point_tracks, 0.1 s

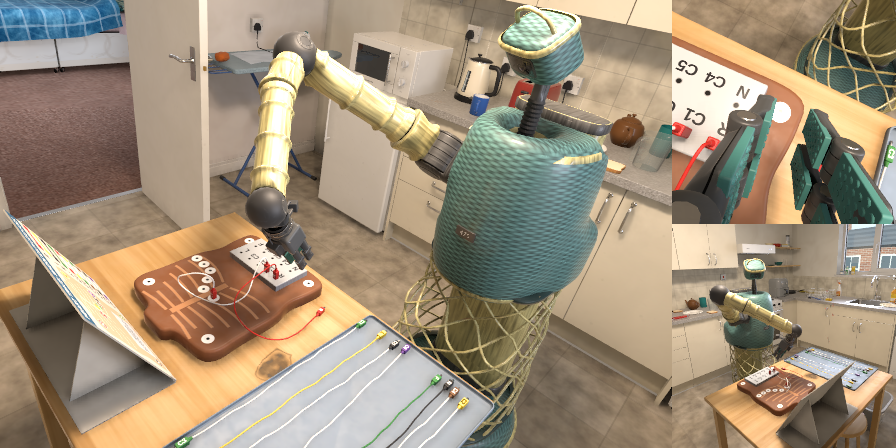R -93 79 1193, 23 49 84, 81 38 -44, 25. Base. Camera 846, 12 -85 -51
0: (282.6, 231.9, 1.092)
1: (290.9, 250.9, 1.203)
2: (304.9, 258.4, 1.183)
base: (0.000, 0.000, 0.000)

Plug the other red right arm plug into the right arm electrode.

0: (284.6, 248.9, 1.080)
1: (295.6, 259.3, 1.198)
2: (311.3, 267.3, 1.177)
